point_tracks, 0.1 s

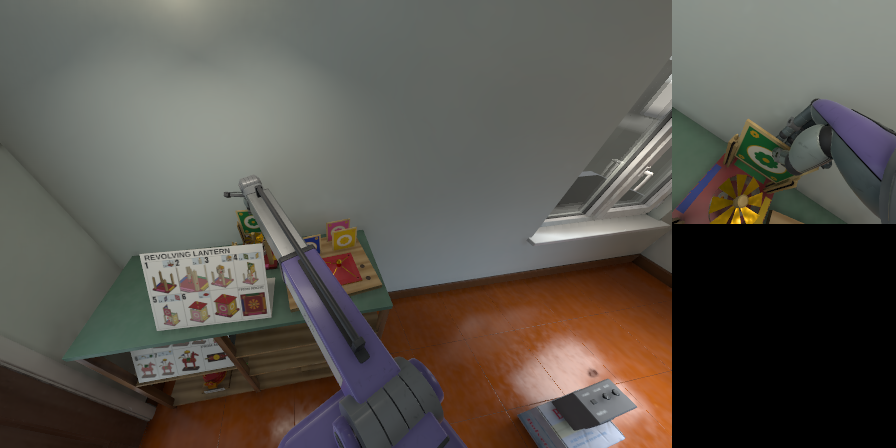R -390 -59 1032, -17 77 62, -24 -64 73, 1, tips 16 39 122, 23 55 121, 7 54 123, -8 29 71, -17 31 63. Base. Camera 860, 0 -76 -65
0: (247.7, 187.3, 0.957)
1: (249.4, 211.4, 1.024)
2: (249.5, 208.7, 1.039)
3: (0.016, 0.039, 0.122)
4: (0.023, 0.055, 0.121)
5: (0.007, 0.054, 0.123)
6: (-0.008, 0.029, 0.071)
7: (-0.017, 0.031, 0.063)
base: (0.000, 0.000, 0.000)

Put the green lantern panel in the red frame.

0: (250.2, 196.0, 0.985)
1: (251.6, 218.9, 1.052)
2: (251.7, 216.1, 1.066)
3: (0.015, 0.043, 0.121)
4: (0.023, 0.053, 0.120)
5: (0.006, 0.052, 0.122)
6: (-0.008, 0.029, 0.070)
7: (-0.016, 0.031, 0.063)
